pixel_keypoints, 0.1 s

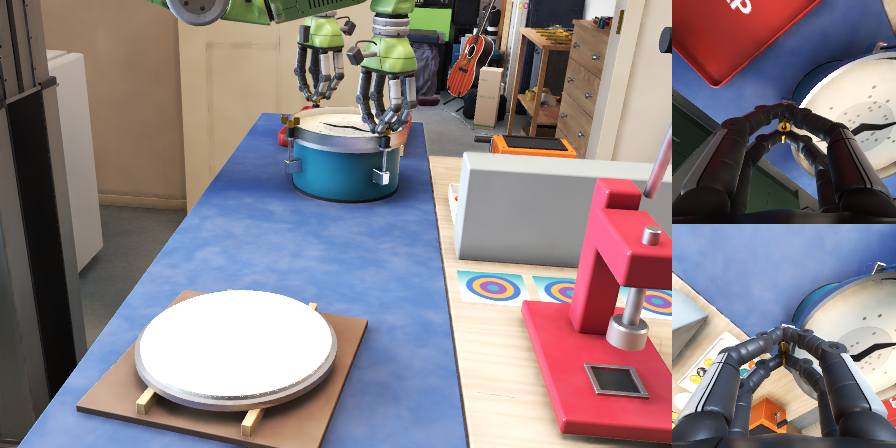R 83 -171 1173, -4 92 40, -69 -31 65, 0, tips 18 -6 146, 18 5 146, -18 7 147, -18 -8 147. L -35 -263 1372, -4 92 40, 68 32 -66, 0, tips 18 6 146, 18 -4 146, -18 -7 147, -18 8 147. Base. Camera 459, 4 -92 -40

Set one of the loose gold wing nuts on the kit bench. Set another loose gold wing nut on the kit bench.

R552244500t500526483i500464473m500463473r500538473 L484213500t500491495i500514492m500519490r500481490 B500500500
